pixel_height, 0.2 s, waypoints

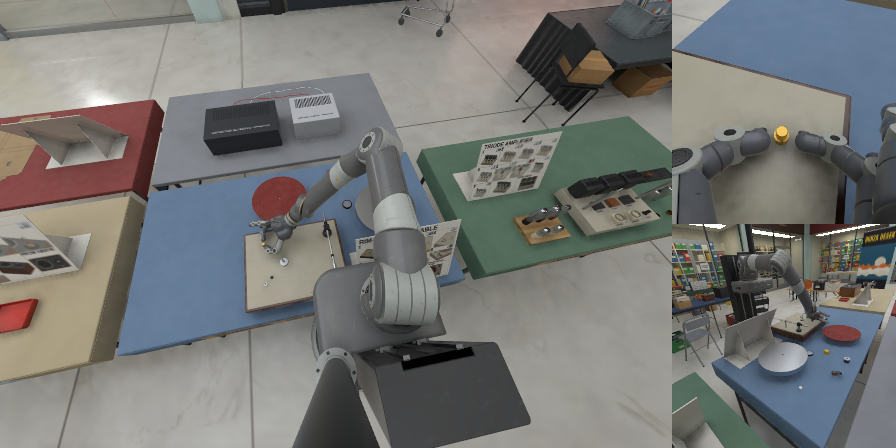R -323 942 378, -73 59 -36, -45 -2 89, 24, tips 0 -26 159, 30 106 171, 0 21 160, -30 106 171. Base. Head -10 63. Camera 1027, 0 89 45, 100 0 0

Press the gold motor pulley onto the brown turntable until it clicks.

R263243085500500500515t500494500i500514490m500509500r500515489 B500500500
